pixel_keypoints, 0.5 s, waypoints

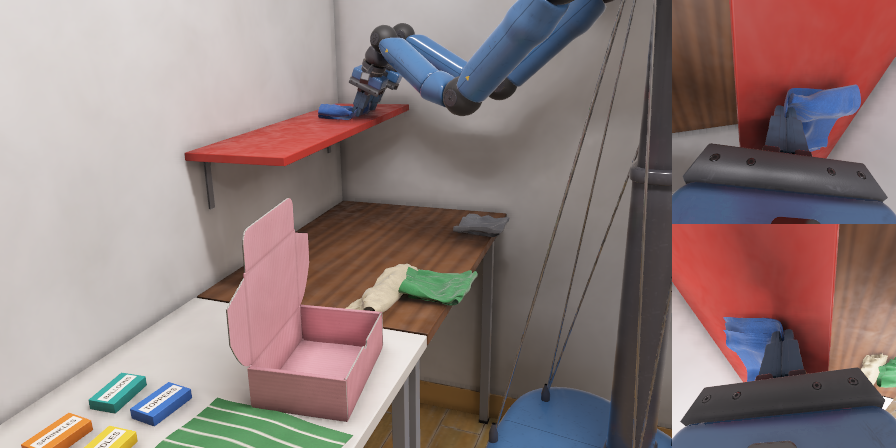R 108 -366 1957, -39 85 34, 84 49 -24, 5. L 64 -332 1864, -30 78 54, -84 -49 24, 4. Base. Camera 642, -5 -95 -31

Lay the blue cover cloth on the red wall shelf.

R550265498528314500541325497 L534271498515322500528333497 B500500500
